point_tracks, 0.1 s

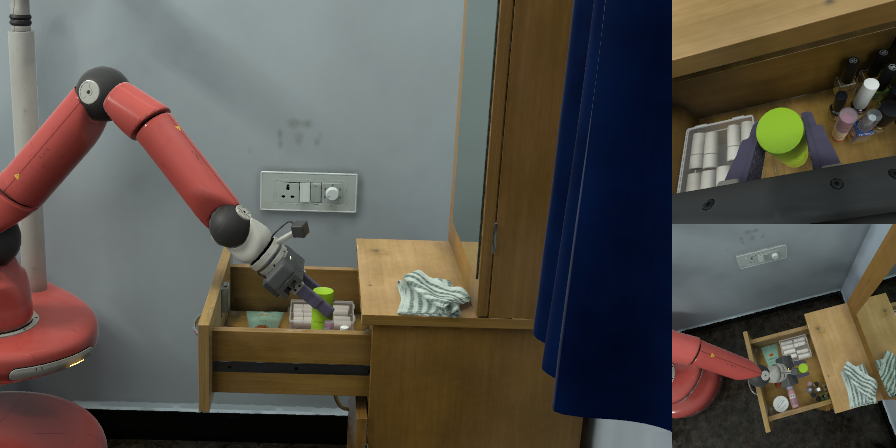R -17 145 1785, 75 64 20, 0 29 -96, 37. Camera 737, 3 -96 -29
0: (274.7, 261.5, 1.761)
1: (325.4, 297.6, 1.812)
2: (325.2, 309.4, 1.757)

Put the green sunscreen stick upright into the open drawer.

0: (274.6, 263.7, 1.763)
1: (325.3, 300.5, 1.810)
2: (325.1, 310.7, 1.763)
